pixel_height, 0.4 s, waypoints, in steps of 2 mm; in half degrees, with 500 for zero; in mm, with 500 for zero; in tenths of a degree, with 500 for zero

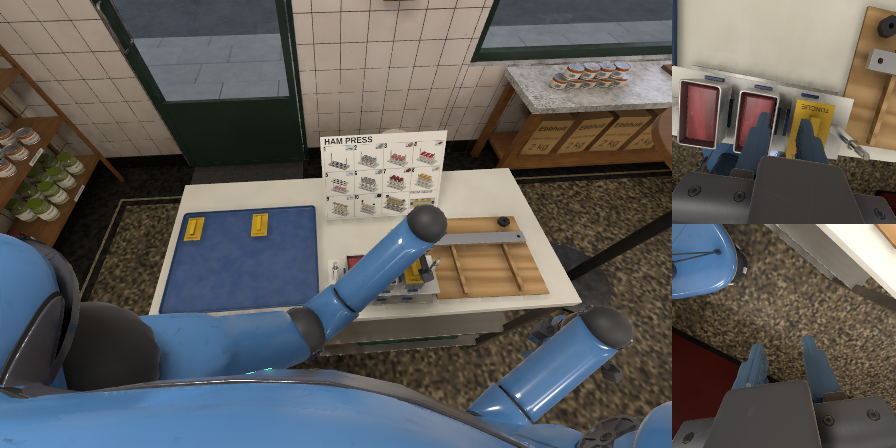R 489 763 127, 0 100 0, 65 0 76, 40. L 172 676 357, -1 97 26, 100 0 5, 30. Base. Camera 1744, 0 84 55, 100 0 0

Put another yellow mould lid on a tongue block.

R532347491500500500500 L349236519501499500500 B500500500
